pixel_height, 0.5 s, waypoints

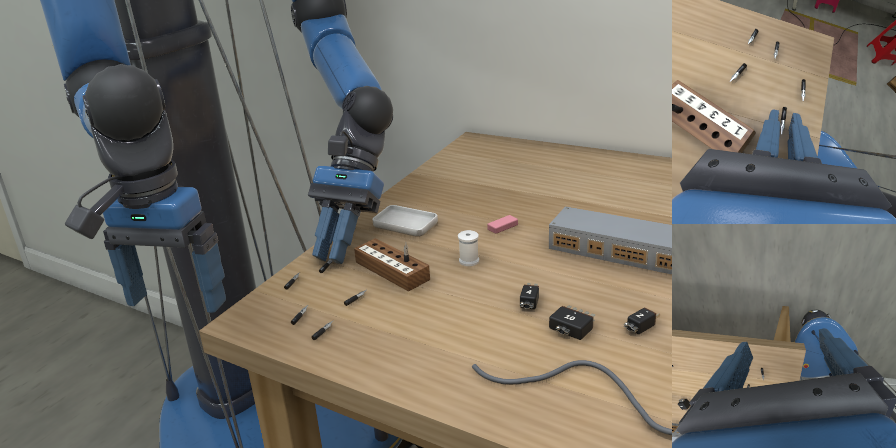R -233 429 712, 2 100 -4, -94 3 33, 94. L -70 521 937, -34 71 -62, -88 0 48, 17. Camera 539, -5 45 89, 99 12 0

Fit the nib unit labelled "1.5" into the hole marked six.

R173293110 L329252017500500500483
